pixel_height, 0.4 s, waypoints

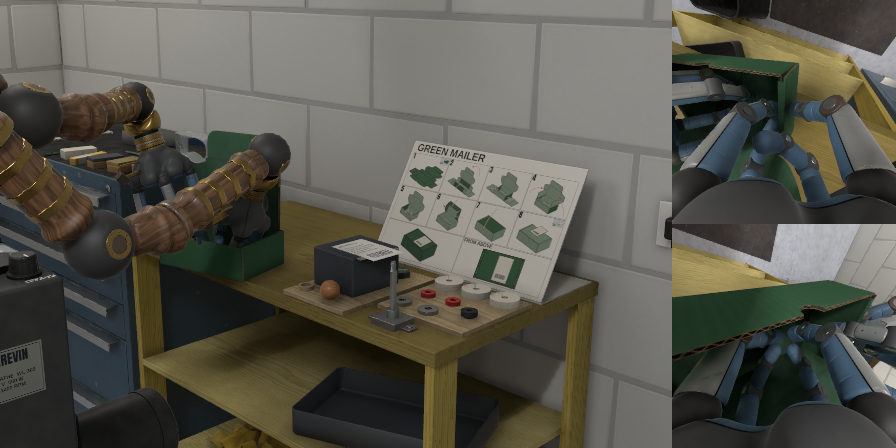R -245 547 1772, -42 80 43, -14 -53 84, 16, tips 0 -16 176, 20 0 178, 0 19 179, -20 0 179. L -327 514 1815, 32 94 -10, -92 29 -26, 24, tips 0 23 178, 21 -1 183, 1 -21 182, 26 0 113. Base. Camera 573, 0 27 96, 100 0 0

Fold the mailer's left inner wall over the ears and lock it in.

R216259005498500501538t500462512i500500500m500500500r485489505 L181228059500500500502t500490499i513501500m499487500r500500500 B500500500
